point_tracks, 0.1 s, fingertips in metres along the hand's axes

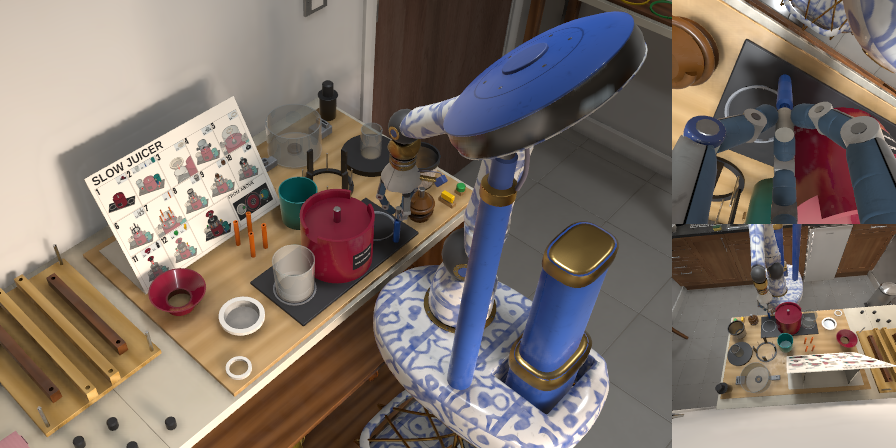R 147 -32 1855, 0 69 72, -70 51 -49, 13, tips 0 -14 147, 13 7 147, -12 7 147. Base. Camera 1433, 0 -70 -72
0: (400.8, 171.3, 1.769)
1: (402.2, 205.6, 1.863)
2: (392.9, 212.7, 1.847)
3 thumb: (0.000, -0.014, 0.147)
4 index: (0.013, 0.007, 0.147)
5 middle: (-0.012, 0.007, 0.147)
base: (0.000, 0.000, 0.000)

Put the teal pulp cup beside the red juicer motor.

0: (400.6, 173.1, 1.772)
1: (401.9, 207.3, 1.867)
2: (392.9, 214.2, 1.851)
4 index: (0.012, 0.007, 0.147)
5 middle: (-0.012, 0.007, 0.146)
